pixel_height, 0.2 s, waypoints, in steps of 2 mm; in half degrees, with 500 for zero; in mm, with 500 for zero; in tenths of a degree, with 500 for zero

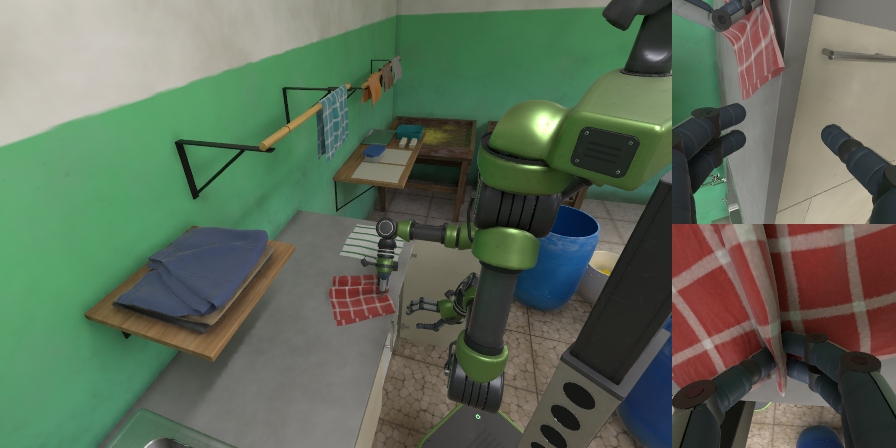R 123 910 911, -5 100 1, 18 0 98, 0, tips 0 -12 145, 12 5 146, -12 7 145. L 215 893 759, -85 47 24, 45 89 -13, 59, tips 0 38 145, 12 -37 146, -12 -37 147. Base. Camera 1838, -3 56 83, 100 5 0

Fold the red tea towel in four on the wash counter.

R384289464500508500499t500522488i500483491m500485493 L415317472500500500499t500500500i500500500m500500500 B500500500
